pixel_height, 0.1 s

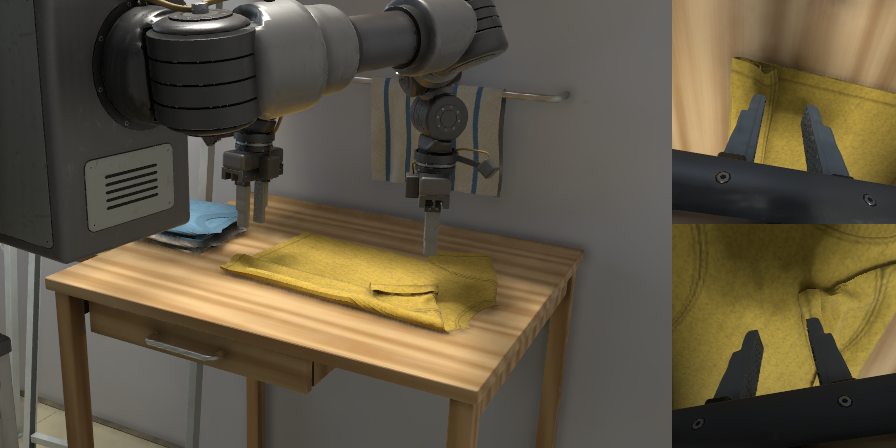R 164 439 1275, -1 100 -3, -9 -3 -100, 39. L -136 438 1387, -4 100 -5, 56 6 83, 33. Base. Camera 524, 1 31 95, 100 -3 0

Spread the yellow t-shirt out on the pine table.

R430238091504500499500 L252213091505500497500
